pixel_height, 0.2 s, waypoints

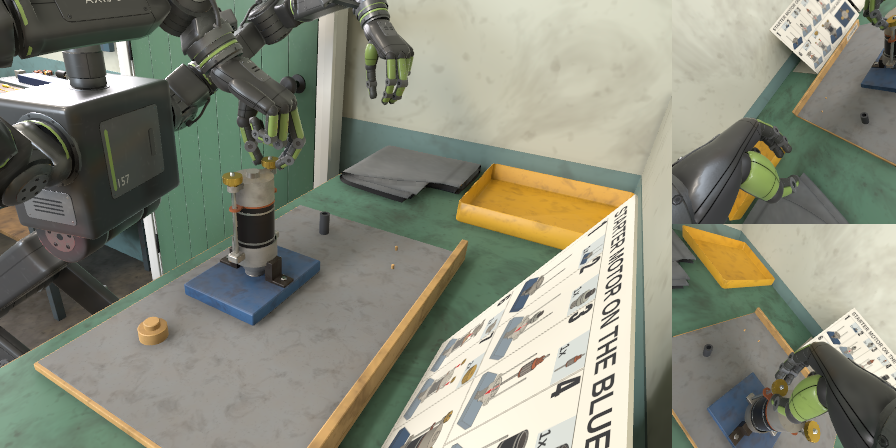R -84 222 634, 0 100 0, 99 0 -16, 19, tips 15 30 124, 23 64 125, 6 65 125, -10 40 66, -21 39 59. L 100 188 945, 0 100 0, -56 0 83, 33, tips 15 -23 125, 24 -70 125, 6 -71 125, -10 -40 66, -22 -39 59. Base. Camera 427, 2 46 89, 100 -5 0

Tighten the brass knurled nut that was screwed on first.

R268156205500509500482t504530487i498485494m499486493r500500497l500500497 L380093239500500500499t500500500i500500500m500500500r500499499l500500499 B500500500
